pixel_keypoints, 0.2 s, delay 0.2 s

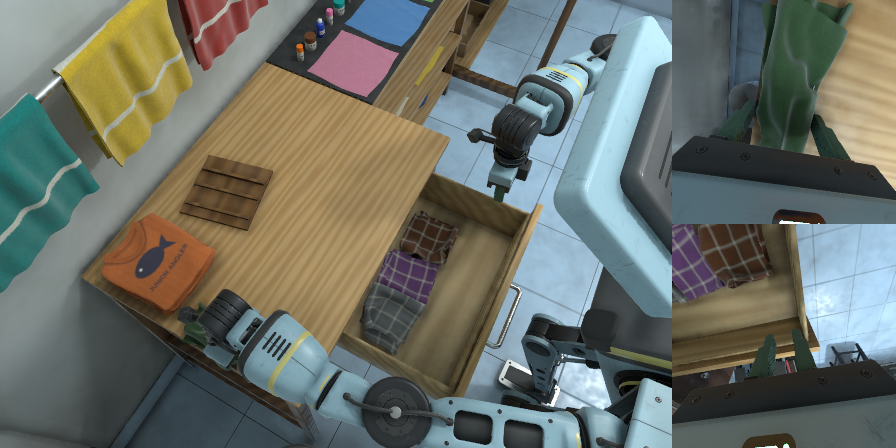R 374 -74 1134, 14 54 83, 48 -77 42, 24. L -195 244 1005, -8 44 89, 49 -76 42, 77. Base. Camera 1811, -2 -48 -88

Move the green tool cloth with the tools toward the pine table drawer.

R671399500660461500667439500 L397655502417648501391706504
